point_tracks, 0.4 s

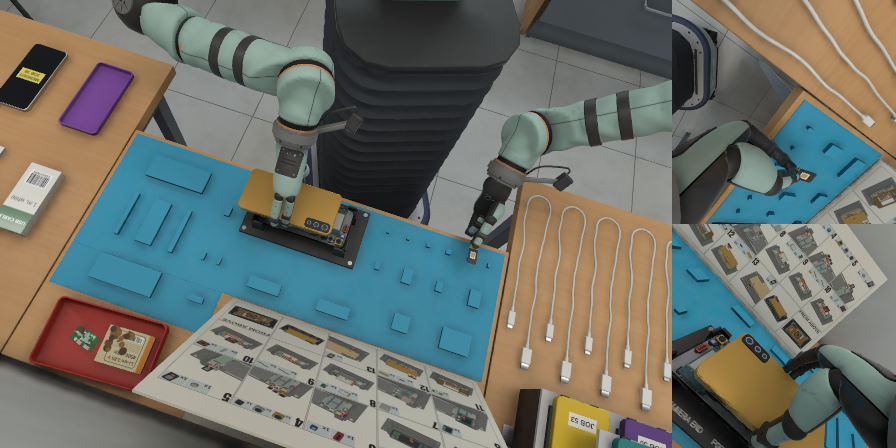R -73 -38 706, -8 37 93, -31 87 -37, 70, tips 11 -2 105, 17 80 105, 3 81 105. L 240 34 742, -45 84 -30, 12 -28 -95, 0, tips 14 -35 104, 15 -44 105, 5 -38 52. Base. Camera 724, 8 -36 -93
0: (289.4, 163.6, 0.595)
1: (300.0, 177.0, 0.723)
2: (280.8, 223.6, 0.689)
3: (0.011, -0.002, 0.105)
4: (0.017, 0.080, 0.105)
5: (0.003, 0.081, 0.105)
10: (497.0, 186.0, 0.779)
11: (476.3, 241.2, 0.733)
12: (471.3, 243.9, 0.752)
13: (0.014, -0.035, 0.104)
14: (0.015, -0.044, 0.105)
15: (0.005, -0.038, 0.052)
base: (0.000, 0.000, 0.000)

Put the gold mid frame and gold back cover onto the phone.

0: (307.3, 175.1, 0.609)
1: (313.4, 190.0, 0.734)
2: (298.2, 228.6, 0.706)
3: (0.013, 0.031, 0.103)
4: (0.017, 0.058, 0.105)
5: (0.003, 0.069, 0.105)
10: (497.1, 186.0, 0.779)
11: (476.4, 241.1, 0.733)
12: (471.4, 243.8, 0.752)
13: (0.016, -0.043, 0.101)
14: (0.016, -0.034, 0.101)
